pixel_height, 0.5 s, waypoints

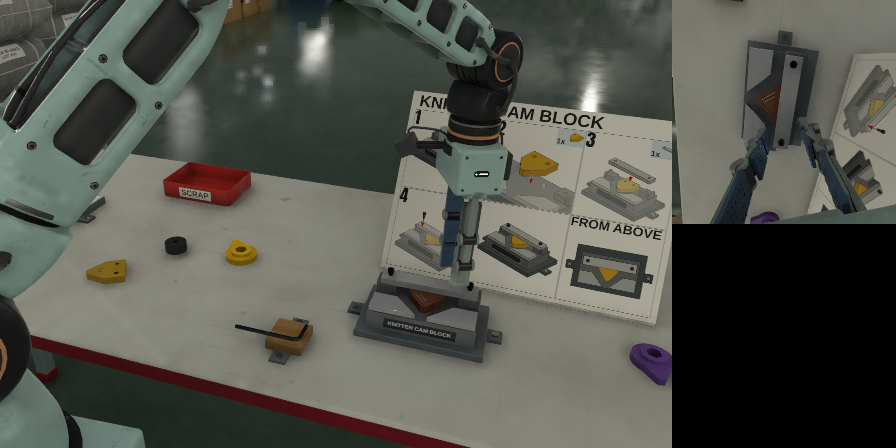R 177 428 686, 0 100 -1, -11 1 99, 41. Base. Camera 530, 1 48 88, 100 -3 0

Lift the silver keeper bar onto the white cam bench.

R430271079500546499500 B500500500
